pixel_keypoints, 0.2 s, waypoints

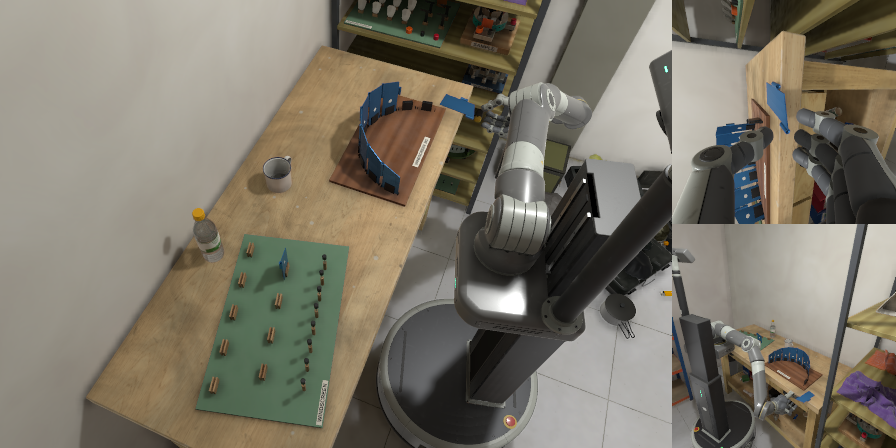R 537 -386 1824, -83 -10 55, 36 65 67, 27, tips 0 -27 176, 30 25 178, 0 24 178, -30 24 178. Base. Camera 1338, 0 -55 -83

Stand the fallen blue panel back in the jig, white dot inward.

R685341509650327503651346508t500500500i500500500m500500500r500500500 B500500500
